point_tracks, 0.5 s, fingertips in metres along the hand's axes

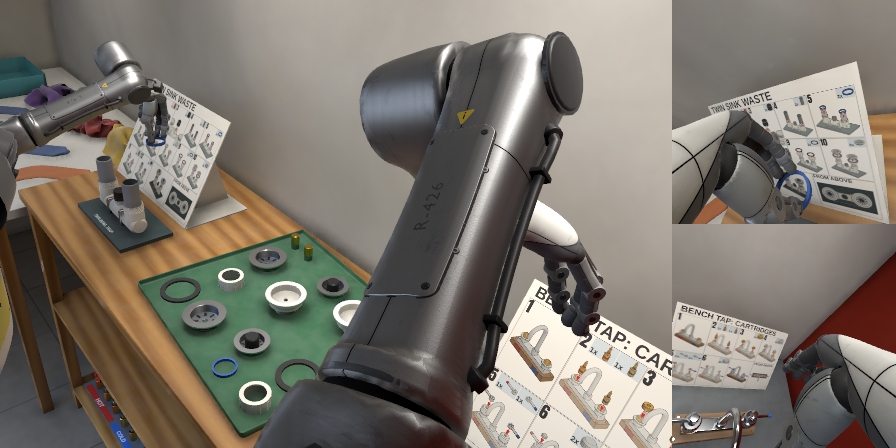R 158 81 569, -5 86 51, 99 -3 14, 104, tips 9 -10 133, 25 112 135, 7 113 135, -11 113 131. L -441 -220 1490, -5 86 52, -18 50 -85, 28, tips 15 -27 135, 26 -69 136, 7 -74 136, -11 -46 61. Base. Camera 843, 5 -86 -51
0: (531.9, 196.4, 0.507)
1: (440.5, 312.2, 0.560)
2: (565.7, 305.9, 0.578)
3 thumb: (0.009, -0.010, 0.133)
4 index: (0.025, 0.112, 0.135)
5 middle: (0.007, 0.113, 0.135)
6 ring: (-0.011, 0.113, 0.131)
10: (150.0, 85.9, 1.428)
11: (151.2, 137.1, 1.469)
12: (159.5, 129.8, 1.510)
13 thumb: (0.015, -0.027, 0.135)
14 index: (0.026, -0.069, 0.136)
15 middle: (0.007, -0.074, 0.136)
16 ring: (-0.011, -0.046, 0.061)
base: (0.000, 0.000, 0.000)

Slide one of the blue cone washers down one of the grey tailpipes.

0: (531.9, 196.4, 0.508)
1: (440.5, 312.2, 0.560)
2: (565.8, 305.9, 0.578)
10: (109.5, 91.8, 1.471)
11: (114.5, 140.3, 1.520)
12: (118.3, 135.1, 1.548)
13 thumb: (0.016, -0.041, 0.132)
14 index: (0.025, -0.062, 0.134)
15 middle: (0.007, -0.069, 0.134)
